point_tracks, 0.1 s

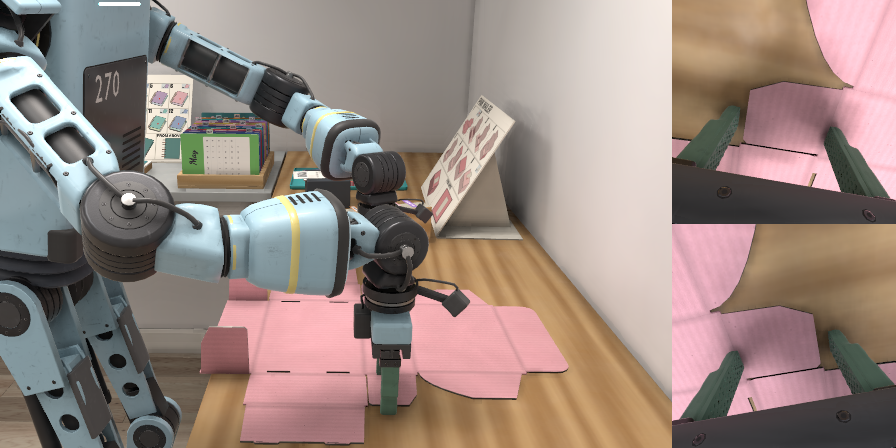R 67 214 892, -1 94 35, 0 35 -94, 80. L 70 112 1202, -1 96 28, -2 27 -96, 80. Base. Camera 494, 1 -95 -31
0: (388.6, 302.7, 0.851)
1: (382.8, 363.3, 0.939)
2: (387.9, 406.3, 0.846)
10: (376.2, 221.0, 1.169)
11: (375.4, 296.1, 1.154)
12: (373.2, 275.7, 1.250)
base: (0.000, 0.000, 0.000)

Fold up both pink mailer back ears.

0: (389.6, 302.9, 0.853)
1: (383.4, 363.0, 0.941)
2: (388.6, 406.2, 0.848)
10: (376.3, 221.7, 1.169)
11: (375.4, 296.8, 1.154)
12: (373.2, 276.5, 1.250)
